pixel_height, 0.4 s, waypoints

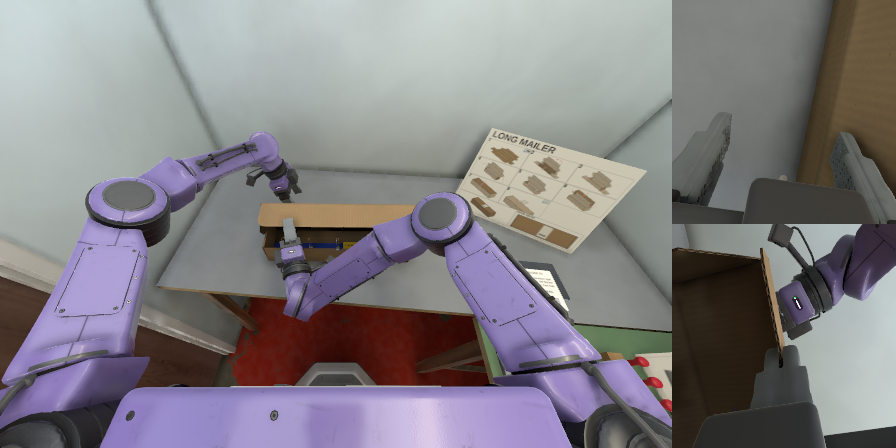R -129 487 370, -25 -10 96, 0 -100 -10, 1. L -136 559 529, 31 95 1, 0 1 -100, 79. Base. Head 0 53. Camera 687, 0 80 60, 100 0 0

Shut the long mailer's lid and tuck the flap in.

R289227178542500499514 L295199128500500500501 B500500500
